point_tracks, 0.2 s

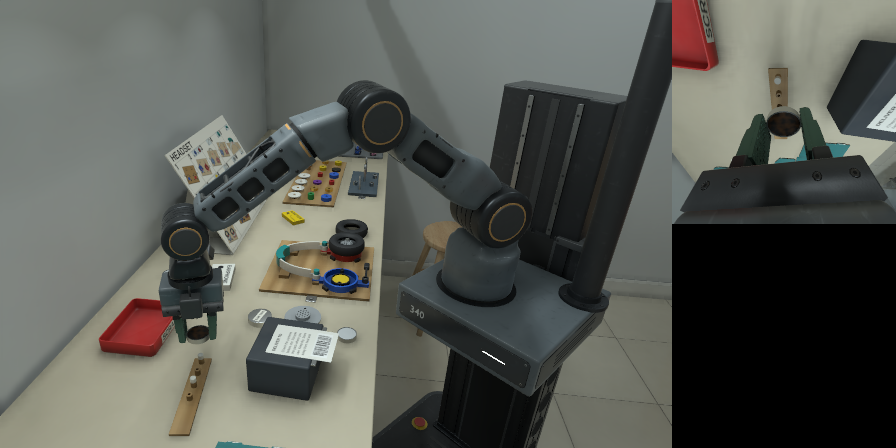R -236 180 806, -3 90 45, 98 -7 19, 38. Base. Camera 621, 3 -90 -44
0: (188.9, 268.2, 0.753)
1: (179.1, 329.8, 0.801)
2: (214.4, 326.1, 0.812)
base: (0.000, 0.000, 0.000)

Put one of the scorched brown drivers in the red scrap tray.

0: (188.5, 268.5, 0.753)
1: (180.5, 329.9, 0.801)
2: (212.3, 326.6, 0.811)
base: (0.046, -0.002, -0.090)
